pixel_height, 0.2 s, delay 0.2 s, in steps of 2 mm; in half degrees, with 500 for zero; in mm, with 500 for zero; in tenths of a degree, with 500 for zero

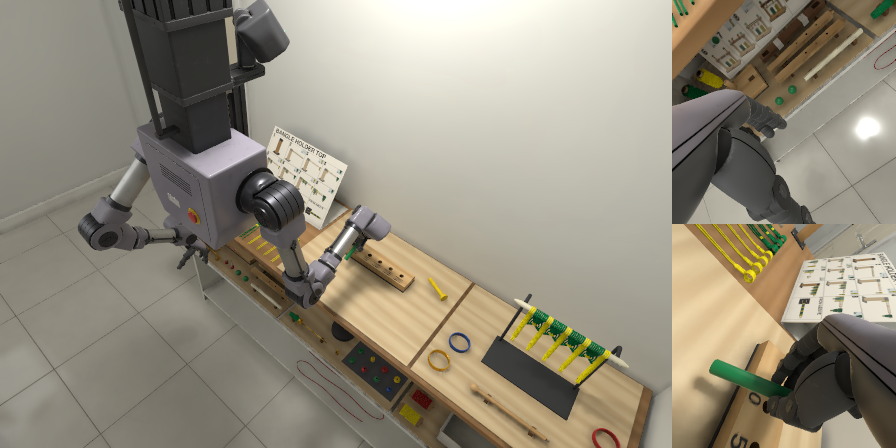R 162 1109 1066, 20 96 20, -69 -1 72, 12, tips 15 33 124, 21 59 125, 5 61 125, -12 42 56, -28 40 51. L -485 1282 1076, -29 92 -26, -62 -39 -68, 96, tips 15 12 123, 26 -105 124, 5 -106 125, -16 -106 122, -40 -102 103. Base. Camera 2012, 5 69 72, 100 -7 0

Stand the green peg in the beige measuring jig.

R363232463529497472488t501509498i500494498m500498499r500500500l500500500 L192262365
